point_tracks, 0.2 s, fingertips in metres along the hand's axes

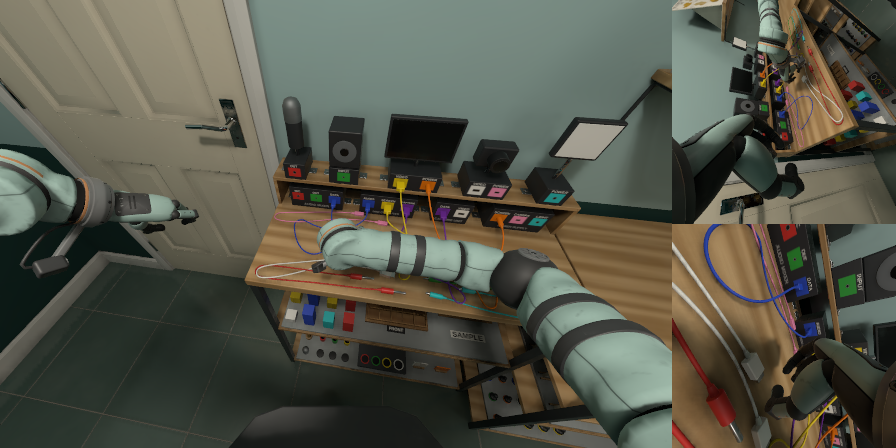R 79 73 623, 44 61 66, 4 -75 66, 10, tips 14 23 91, 14 56 92, 6 36 62. L -291 2 449, -17 29 94, -93 28 -25, 15, tips 14 -20 90, 14 -59 92, 5 -37 62. Base. Head 0 41. Camera 1366, 0 -66 -75
0: (347.4, 223.1, 0.544)
1: (366.9, 257.2, 0.613)
2: (366.4, 247.2, 0.633)
3 thumb: (0.014, 0.023, 0.091)
4 index: (0.014, 0.056, 0.092)
5 middle: (0.006, 0.036, 0.062)
10: (134.7, 199.0, 0.336)
11: (163.5, 227.1, 0.445)
12: (184.5, 221.6, 0.454)
13 thumb: (0.014, -0.020, 0.090)
14 index: (0.014, -0.059, 0.092)
15 middle: (0.005, -0.037, 0.062)
base: (0.000, 0.000, 0.000)
head: (0.000, 0.721)

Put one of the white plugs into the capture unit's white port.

0: (351.0, 228.7, 0.557)
1: (369.8, 261.0, 0.628)
2: (369.1, 251.8, 0.646)
3 thumb: (0.014, 0.024, 0.091)
4 index: (0.014, 0.053, 0.092)
10: (134.7, 198.9, 0.336)
11: (163.3, 227.1, 0.445)
12: (184.6, 221.6, 0.454)
